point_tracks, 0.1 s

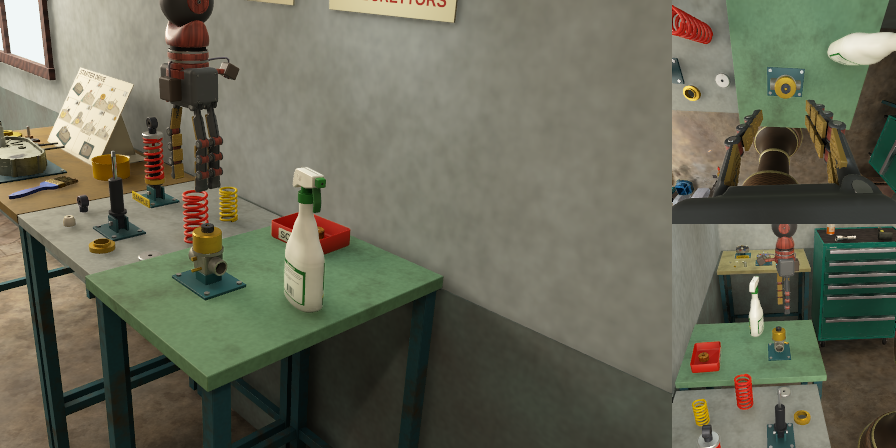R -244 -86 1093, -5 93 36, 74 28 -61, 70. Camera 539, 5 -93 -36
0: (188.9, 101.3, 1.050)
1: (175.4, 166.2, 1.121)
2: (207.8, 178.3, 1.066)

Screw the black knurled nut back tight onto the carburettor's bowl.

done
